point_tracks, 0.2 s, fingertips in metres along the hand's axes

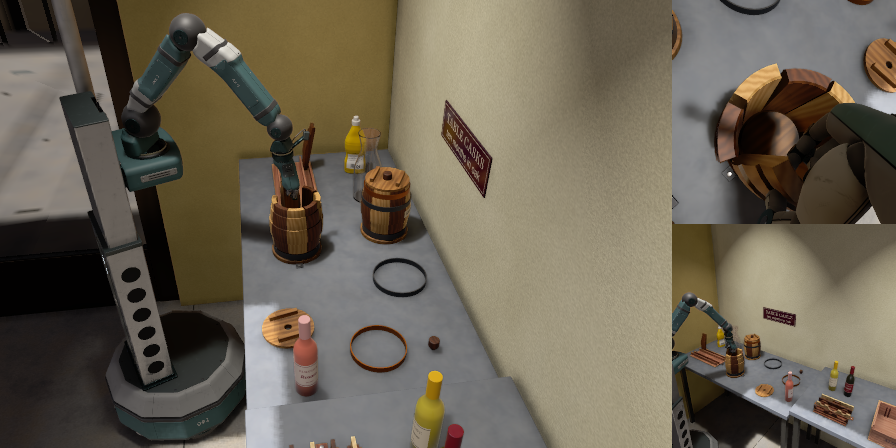R -149 -112 1802, -14 33 93, 27 92 -29, 10, tips 17 29 108, 18 61 107, 6 46 63. Base. Camera 1169, 1 -81 -58
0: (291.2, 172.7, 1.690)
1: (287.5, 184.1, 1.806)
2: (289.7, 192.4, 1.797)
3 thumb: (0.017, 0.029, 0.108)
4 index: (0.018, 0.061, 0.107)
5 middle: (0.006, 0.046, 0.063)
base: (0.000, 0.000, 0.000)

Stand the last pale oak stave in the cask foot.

0: (291.3, 176.2, 1.693)
1: (289.1, 188.4, 1.809)
2: (290.4, 194.1, 1.803)
3 thumb: (0.016, 0.033, 0.104)
4 index: (0.019, 0.056, 0.105)
5 middle: (0.006, 0.045, 0.063)
